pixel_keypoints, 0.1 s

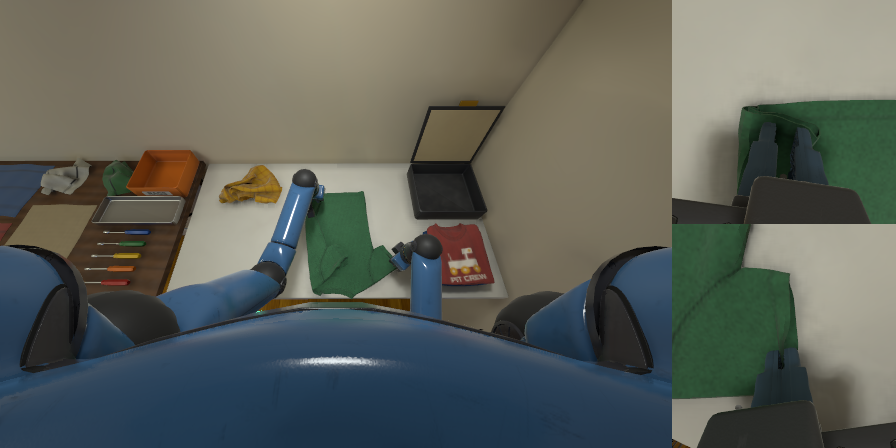R 211 133 807, -13 31 94, 75 -59 30, 3. L -86 -105 924, 5 13 99, 99 12 -7, 16. Base. Head 0 63. Camera 796, 0 -46 -89

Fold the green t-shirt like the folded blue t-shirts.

R572544502556555503558552499 L475446503
